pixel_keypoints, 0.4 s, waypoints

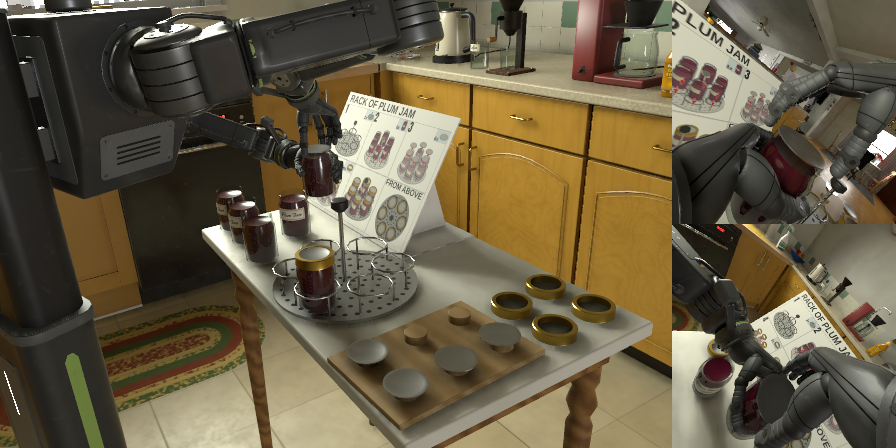R -43 -158 1174, 6 92 39, 44 -38 81, 73, tips 12 -3 105, 18 82 105, 3 82 105, -11 82 102, -24 83 89. L -33 -109 1180, 17 53 -83, -98 15 -11, 53, tips 13 -4 104, 17 -69 105, 3 -70 105, -11 -73 102, -24 -74 91. Base. Camera 532, -7 -92 -39

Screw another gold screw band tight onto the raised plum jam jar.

R487281471480384469503364476t500496500i500504500m500504500r500504500l500503498 L475381500468421500496415499t502456490i501524496m501514496r501508499l502506501 B500500500
